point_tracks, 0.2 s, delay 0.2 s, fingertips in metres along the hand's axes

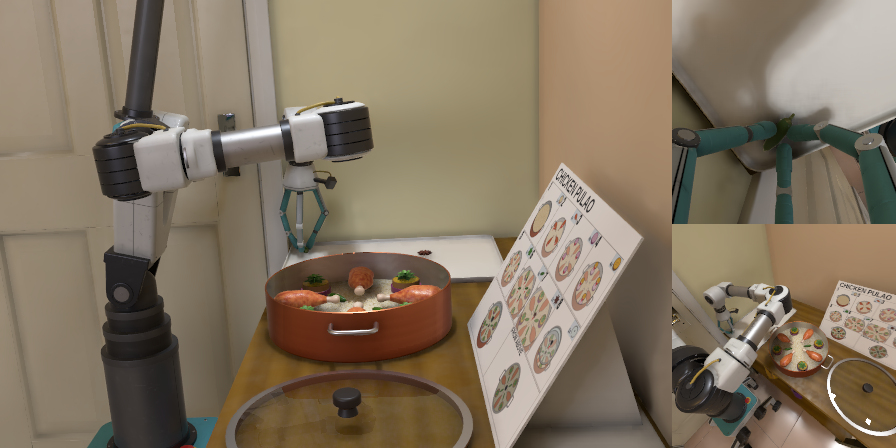R -78 50 1908, 0 93 37, -89 17 -42, 11, tips 0 -15 200, 7 6 200, -11 6 199. Base. Camera 549, -7 -97 -25
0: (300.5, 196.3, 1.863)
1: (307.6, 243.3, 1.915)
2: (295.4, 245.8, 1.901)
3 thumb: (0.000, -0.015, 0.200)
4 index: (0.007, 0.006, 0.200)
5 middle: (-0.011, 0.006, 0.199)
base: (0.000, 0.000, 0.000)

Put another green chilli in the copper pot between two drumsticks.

0: (302.9, 197.9, 1.846)
1: (307.7, 245.8, 1.895)
2: (299.9, 247.3, 1.887)
3 thumb: (0.000, -0.012, 0.199)
4 index: (0.004, 0.002, 0.199)
5 middle: (-0.010, 0.006, 0.199)
